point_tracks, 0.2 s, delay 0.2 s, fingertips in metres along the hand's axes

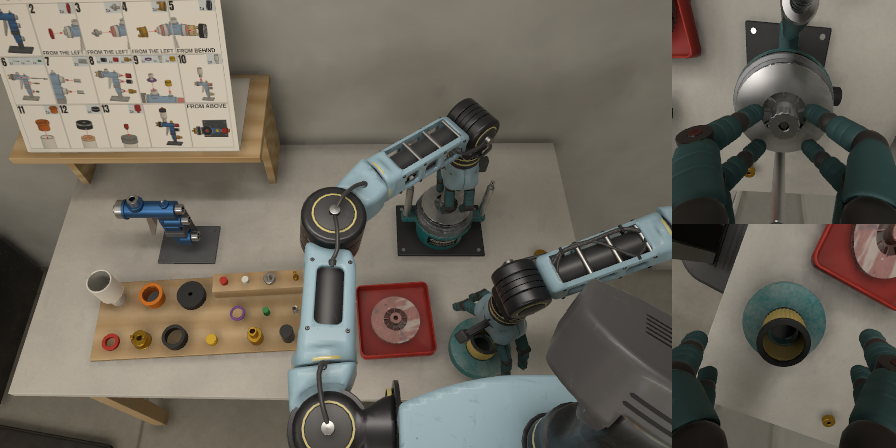R 278 201 938, 5 49 87, -48 -75 45, 112, tips 18 -73 127, 19 72 128, -19 72 128, -19 -72 128. L 234 -55 1042, 5 49 87, -4 -87 49, 34, tips 19 25 131, 19 -25 131, -19 -25 131, -19 25 131. Base. Camera 1032, -4 -49 -87
0: (503.4, 311.0, 0.834)
1: (510.7, 365.1, 0.909)
2: (466.3, 303.6, 0.968)
3 thumb: (0.018, -0.073, 0.127)
4 index: (0.019, 0.072, 0.128)
5 middle: (-0.019, 0.072, 0.128)
6 ring: (-0.019, -0.072, 0.128)
10: (460.4, 160.5, 0.937)
11: (448.5, 184.9, 1.055)
12: (452.7, 207.3, 1.028)
13 thumb: (0.019, 0.025, 0.131)
14 index: (0.019, -0.025, 0.131)
15 middle: (-0.019, -0.025, 0.131)
16 ring: (-0.019, 0.025, 0.131)
base: (0.000, 0.000, 0.000)

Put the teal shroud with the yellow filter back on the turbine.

0: (503.5, 310.9, 0.834)
1: (510.8, 365.1, 0.909)
2: (466.3, 303.6, 0.968)
4 index: (0.019, 0.073, 0.127)
5 middle: (-0.019, 0.072, 0.127)
10: (457.7, 154.8, 0.943)
11: (435.3, 186.9, 1.053)
12: (461.1, 194.0, 1.042)
15 middle: (-0.019, -0.024, 0.131)
